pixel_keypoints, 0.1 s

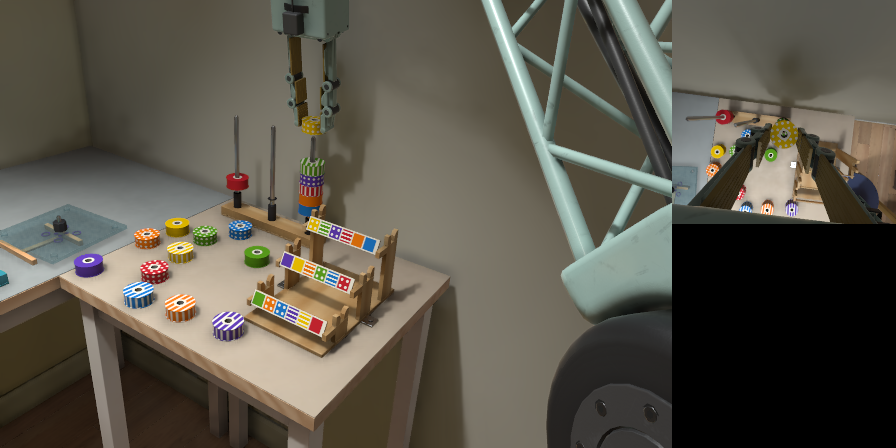R -44 -213 1119, 1 84 55, 83 30 -47, 49. Base. Camera 596, 7 -89 -44

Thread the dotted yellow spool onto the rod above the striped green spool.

R475253504464339502489349505 B500500500
